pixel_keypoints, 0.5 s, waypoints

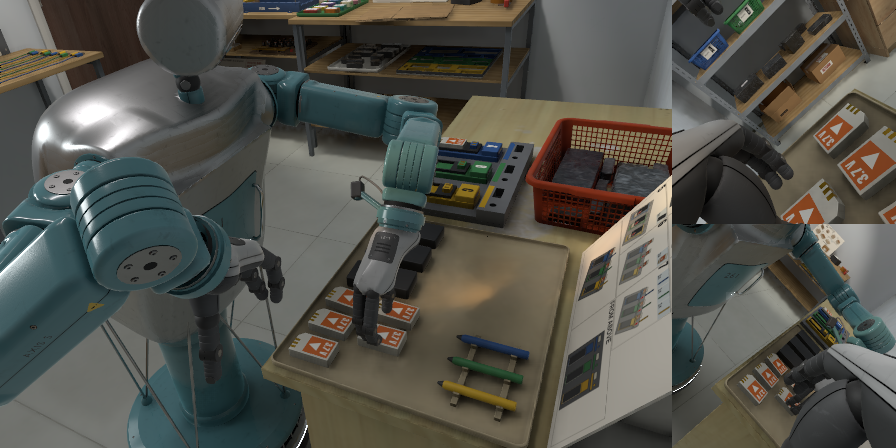R -98 107 530, 9 84 53, 33 -53 78, 96, tips 15 -12 123, 21 106 124, 4 106 125. L 61 137 734, 9 84 54, 44 -52 73, 47, tips 15 -16 124, 21 -77 126, 4 -78 126. Base. Camera 1317, -9 -84 -54

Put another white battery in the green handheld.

R381509500377715501430599500t500500500i500500500 L538559518550636514535680519t500498500i500501500m500502500 B500499500
